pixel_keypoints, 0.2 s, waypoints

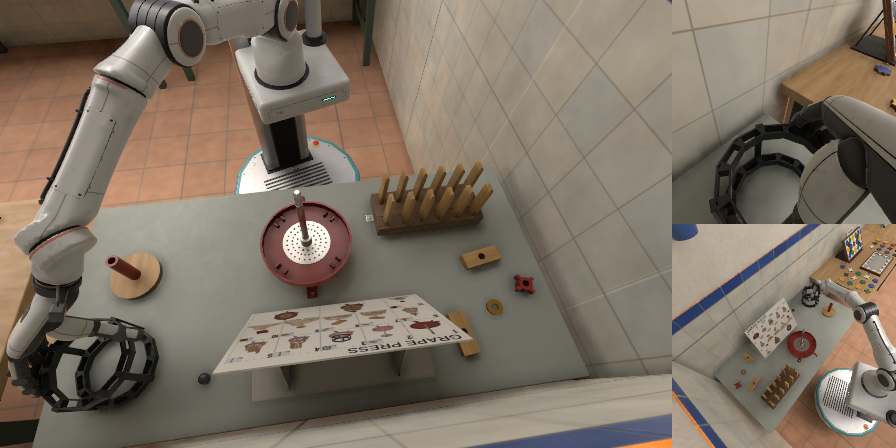R -510 286 643, 23 74 64, -88 44 -18, 136, tips 22 -40 162, 30 159 170, 6 154 176, -18 151 172, -40 148 145. Base. Camera 806, 0 -48 -88

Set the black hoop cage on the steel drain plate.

R203662500290677500213737501t500537513i499476508m500490499r500502499l500503499 B500500500
